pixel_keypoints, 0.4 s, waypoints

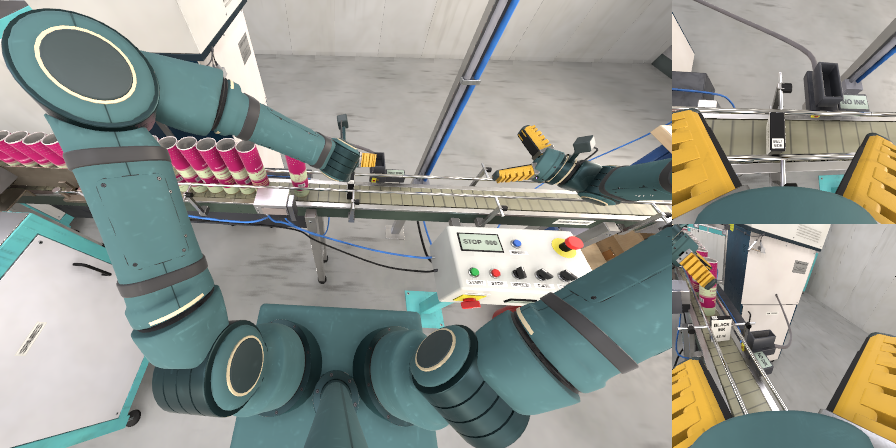R 420 -176 550, -79 -49 37, 53 -85 2, 87. L 39 -189 641, 17 -30 94, 98 14 -14, 87. Camera 657, 0 -51 -86

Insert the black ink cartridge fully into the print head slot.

R726421500657421500681362500 L520411560537405557498402540
